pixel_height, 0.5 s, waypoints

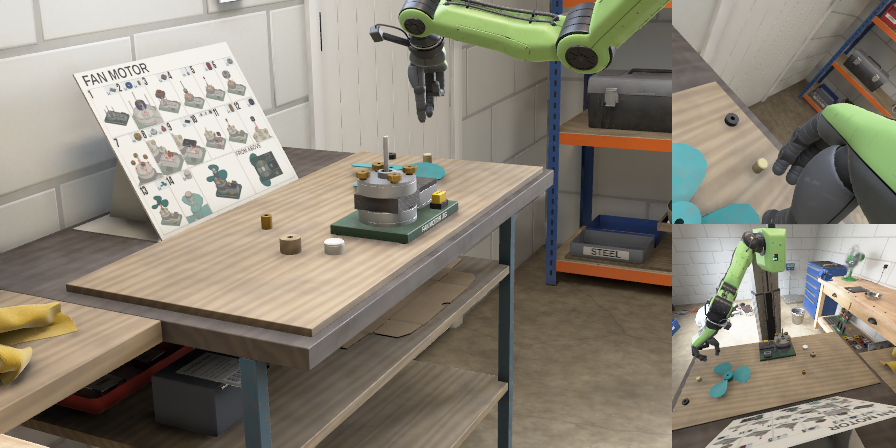R 149 357 1885, 1 100 0, 19 -1 98, 32, tips 15 23 124, 23 71 126, 6 70 125, -10 40 66. Base. Camera 491, -1 29 96, 100 4 0

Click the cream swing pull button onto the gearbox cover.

R439123092500512501499t500500500i500500499m500500500r500500500 B500500500
